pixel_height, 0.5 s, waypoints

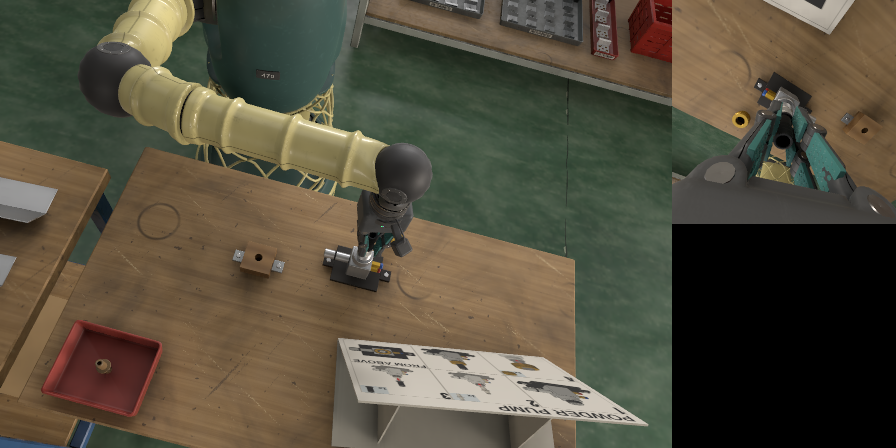R 176 819 391, 0 100 0, -100 0 -4, 16. Base. Camera 964, 12 88 45, 99 -14 0

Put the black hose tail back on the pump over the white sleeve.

R368243132500500500484 B500500500
